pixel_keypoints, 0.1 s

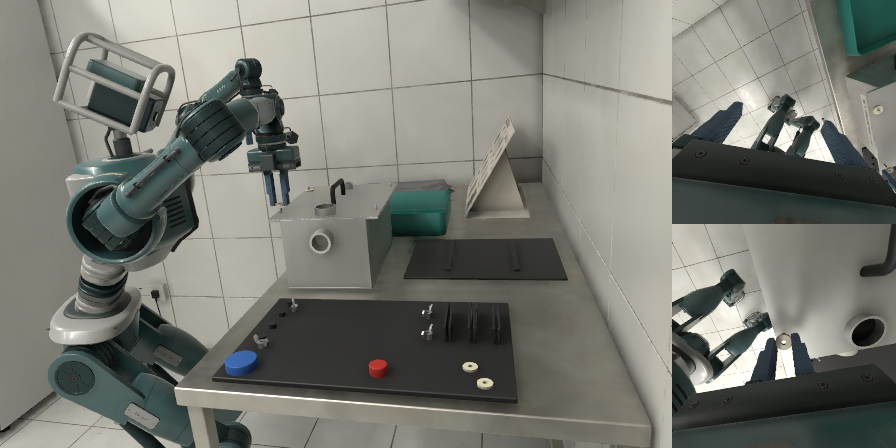R -131 -55 1192, 10 96 27, 97 -3 -26, 21. L -232 -248 1547, 10 96 27, 59 16 -79, 110. Base. Camera 464, -10 -96 -27

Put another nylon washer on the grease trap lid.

R436389501439465499447465503 L417315500 B500500500
